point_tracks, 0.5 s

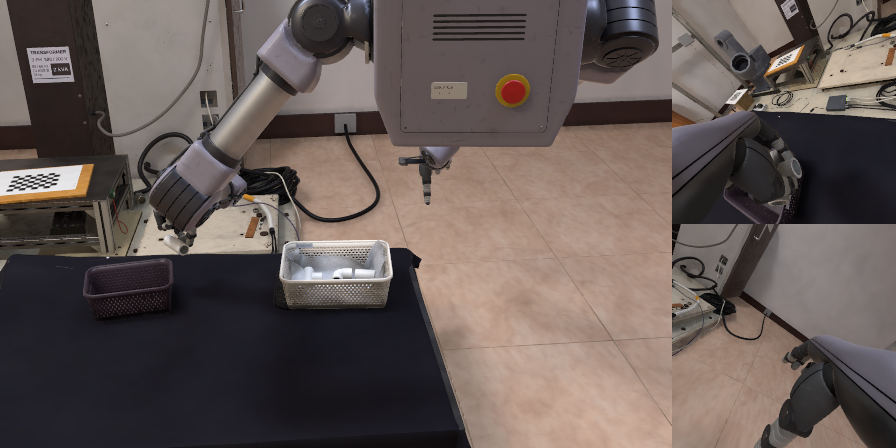R 234 -100 1985, 3 74 67, 6 -67 74, 96, tips 15 -12 123, 26 105 124, 5 106 125, -16 106 122, -40 102 103. L -337 30 1708, 3 90 43, 81 24 -54, 10, tips 13 -28 125, 22 -63 126, 5 -44 68, -12 -42 60, -27 -38 54. Base. Camera 1210, -2 -90 -44
0: (428.0, 146.5, 1.905)
1: (426.5, 198.8, 1.942)
2: (425.2, 170.4, 2.028)
3: (0.015, -0.012, 0.123)
4: (0.026, 0.105, 0.124)
5: (0.005, 0.106, 0.125)
6: (-0.016, 0.106, 0.122)
7: (-0.040, 0.102, 0.103)
10: (176.6, 186.8, 1.656)
11: (187.6, 238.3, 1.700)
12: (178.2, 235.0, 1.716)
13: (0.013, -0.028, 0.125)
14: (0.022, -0.063, 0.126)
15: (0.005, -0.044, 0.068)
16: (-0.012, -0.042, 0.060)
17: (-0.027, -0.038, 0.054)
base: (0.000, 0.000, 0.000)

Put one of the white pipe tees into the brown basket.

0: (428.0, 146.4, 1.905)
1: (426.5, 198.7, 1.942)
2: (425.2, 170.3, 2.028)
10: (119.4, 198.2, 1.630)
11: (131.0, 249.1, 1.680)
12: (123.3, 247.6, 1.687)
13: (0.015, -0.039, 0.123)
14: (0.021, -0.054, 0.123)
15: (0.005, -0.044, 0.067)
16: (-0.011, -0.042, 0.060)
17: (-0.027, -0.039, 0.054)
